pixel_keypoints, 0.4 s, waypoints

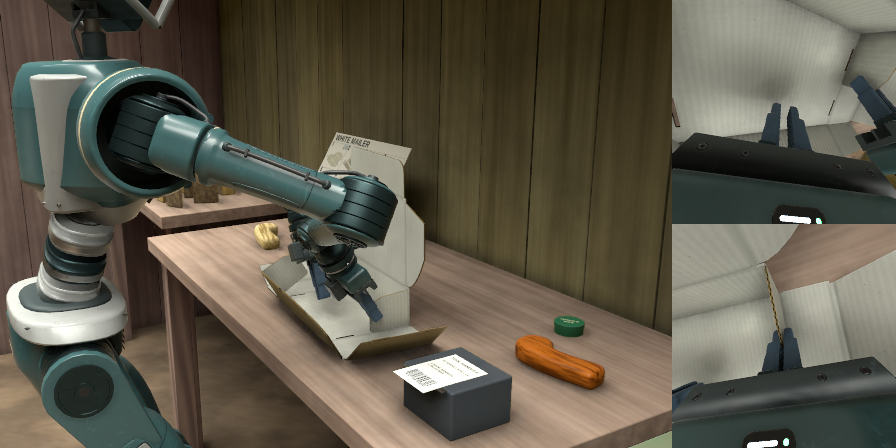R 72 170 1355, 50 76 42, 41 23 -89, 3. L -27 141 1459, 25 96 -11, 30 -18 -94, 11. Base. Camera 543, -1 -97 -25

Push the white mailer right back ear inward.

R506568500533634502540641498 L472472500482557498484556514 B500500500
